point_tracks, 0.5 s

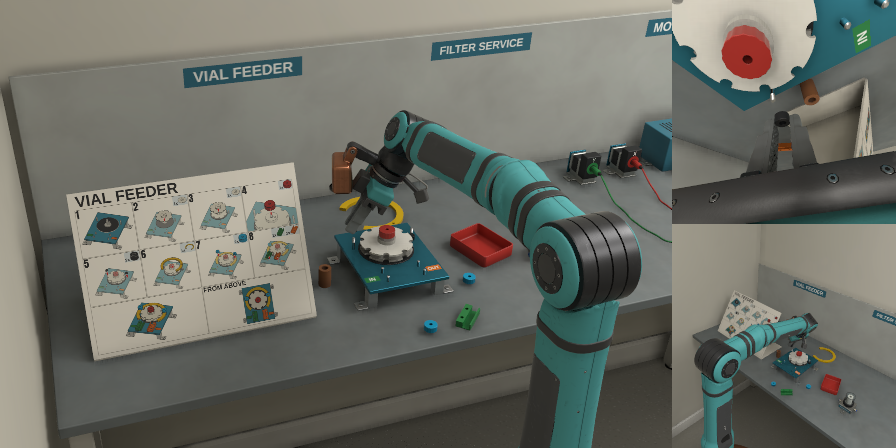R 32 0 1690, -49 74 45, 2 53 -85, 15. Camera 1012, 2 -85 -53
0: (381.7, 177.5, 1.636)
1: (350.7, 218.5, 1.705)
2: (351.3, 227.6, 1.675)

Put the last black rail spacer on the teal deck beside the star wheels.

0: (382.5, 182.1, 1.653)
1: (352.0, 224.8, 1.715)
2: (352.5, 230.0, 1.698)
